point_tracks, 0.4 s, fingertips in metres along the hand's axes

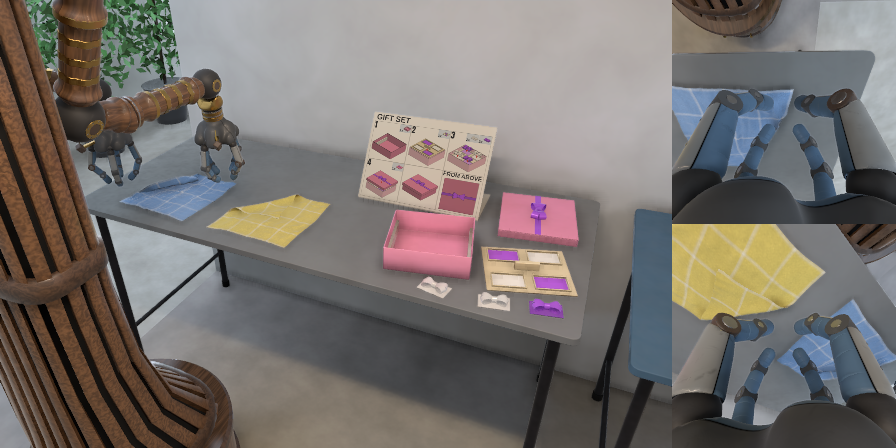R -343 -160 1665, 6 81 58, -85 -27 46, 48, tips 0 -34 179, 34 0 179, 0 34 179, -34 0 179. L -707 -154 1766, 3 85 52, -95 19 -25, 48, tips 0 34 179, 34 0 179, 0 -34 179, -34 0 179. Base. Camera 858, -3 -86 -52
0: (216.4, 135.7, 1.595)
1: (231.9, 173.5, 1.649)
2: (215.4, 168.5, 1.680)
3 thumb: (0.000, -0.034, 0.179)
4 index: (0.034, 0.000, 0.179)
5 middle: (0.000, 0.034, 0.179)
6 ring: (-0.034, 0.000, 0.179)
10: (109.4, 141.6, 1.704)
11: (107.5, 177.6, 1.757)
12: (129.4, 174.2, 1.774)
13 thumb: (0.000, 0.034, 0.179)
14 index: (0.034, 0.000, 0.179)
15 middle: (0.000, -0.034, 0.179)
16 ring: (-0.034, 0.000, 0.179)
base: (0.000, 0.000, 0.000)

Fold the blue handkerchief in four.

0: (208.8, 134.2, 1.612)
1: (224.1, 171.2, 1.670)
2: (209.1, 164.8, 1.704)
10: (109.4, 141.6, 1.704)
11: (107.5, 177.6, 1.757)
12: (129.4, 174.1, 1.774)
14 index: (0.034, 0.000, 0.178)
15 middle: (0.000, -0.034, 0.178)
16 ring: (-0.034, 0.000, 0.178)
